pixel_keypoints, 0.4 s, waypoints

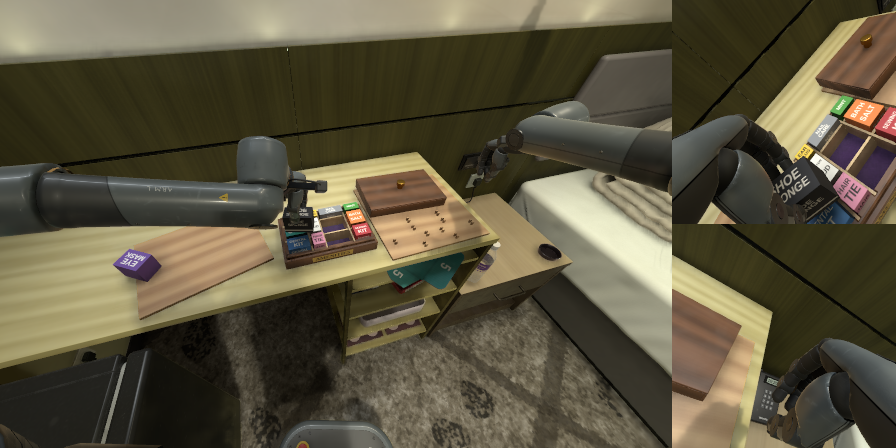R 431 -144 711, -1 69 72, 2 -72 69, 13, tips 17 32 124, 25 62 125, 6 62 124, -13 40 66. L -91 -31 588, -1 69 72, -6 72 -69, 34, tips 17 -19 123, 26 -69 124, 6 -69 125, -13 -42 57. Base. Camera 560, 0 -69 -73

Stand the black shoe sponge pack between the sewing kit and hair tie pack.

R669365500649428504646420496t500500500i500500500m500500500r500500500 L500419538501488542498473522t501492499i500503500m500504499r500501500 B500500500
